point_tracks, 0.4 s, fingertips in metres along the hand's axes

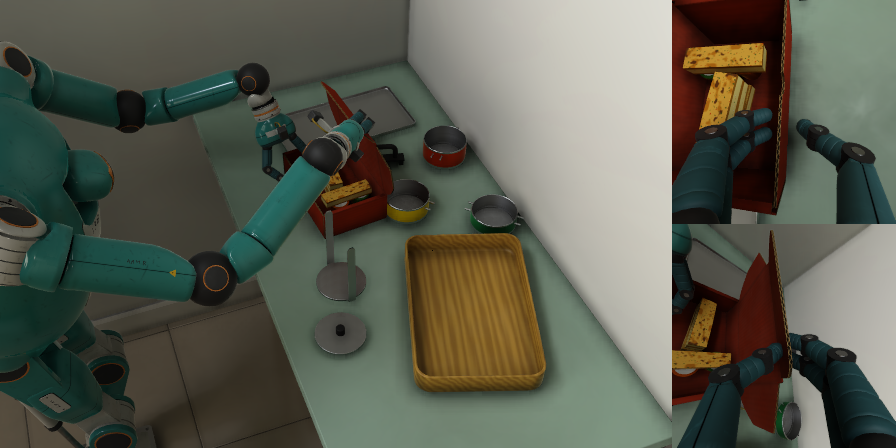R 47 -194 1772, 30 -32 90, 58 -68 -44, 0, tips 0 -8 145, 12 7 146, -12 6 146. L -93 -107 1950, 37 88 32, -89 43 -16, 26, tips 0 22 146, 12 -21 147, -12 -21 146. Base. Camera 2151, -2 -70 -71
0: (340.5, 141.8, 1.664)
1: (354.9, 131.5, 1.777)
2: (360.8, 124.3, 1.768)
3 thumb: (0.000, -0.008, 0.145)
4 index: (0.012, 0.007, 0.146)
5 middle: (-0.012, 0.006, 0.146)
10: (272.7, 126.8, 1.912)
11: (284.3, 179.8, 1.947)
12: (302.6, 171.2, 1.954)
13 thumb: (0.000, 0.022, 0.146)
14 index: (0.012, -0.021, 0.147)
15 middle: (-0.012, -0.021, 0.146)
base: (0.000, 0.000, 0.000)

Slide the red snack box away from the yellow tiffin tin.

0: (340.5, 141.9, 1.665)
1: (355.1, 131.5, 1.777)
2: (360.9, 124.3, 1.768)
3 thumb: (0.000, 0.007, 0.138)
4 index: (0.012, -0.008, 0.139)
5 middle: (-0.012, -0.006, 0.141)
10: (272.7, 126.8, 1.912)
11: (286.8, 178.6, 1.948)
12: (300.1, 172.4, 1.953)
13 thumb: (0.000, 0.015, 0.146)
14 index: (0.012, -0.013, 0.147)
15 middle: (-0.012, -0.014, 0.146)
base: (0.000, 0.000, 0.001)
